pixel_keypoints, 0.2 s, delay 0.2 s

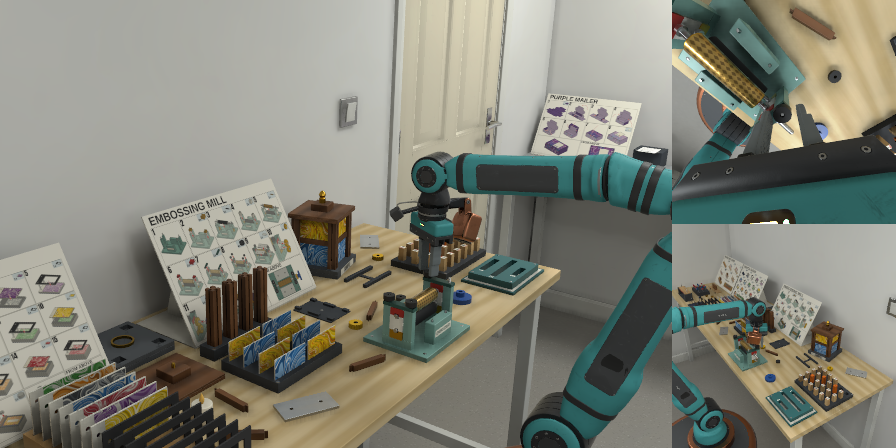R 212 100 1721, -2 95 31, -42 -29 86, 34. Base. Camera 756, 2 -95 -31

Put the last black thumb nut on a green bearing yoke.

R582465522587543524571533520 B500500500
